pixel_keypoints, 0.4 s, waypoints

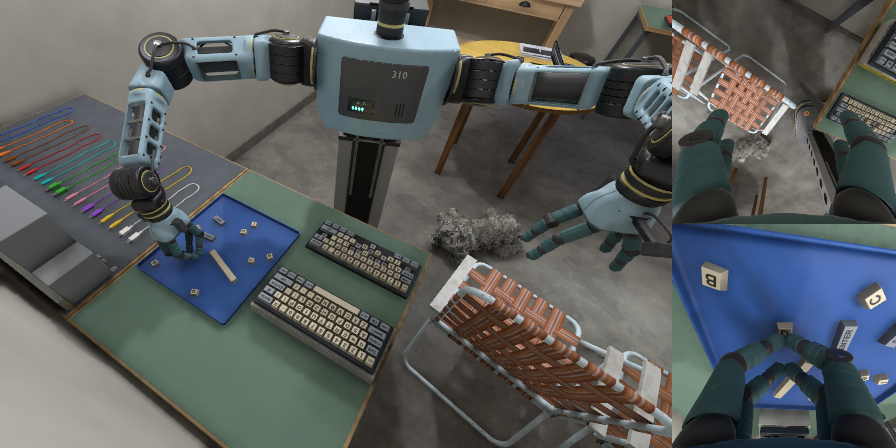R -368 72 767, 18 70 69, 39 -69 61, 0, tips 19 -7 131, 19 8 131, -19 7 131, -19 -7 132. L 391 43 500, -6 64 77, -99 -14 4, 112, tips 19 66 131, 19 -66 131, -19 -66 131, -19 66 131. Base. Camera 688, 6 -64 -77

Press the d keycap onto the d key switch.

R328489495353544496358535496t500517491i500475487m500474485r500526484 L791462500 B500500500
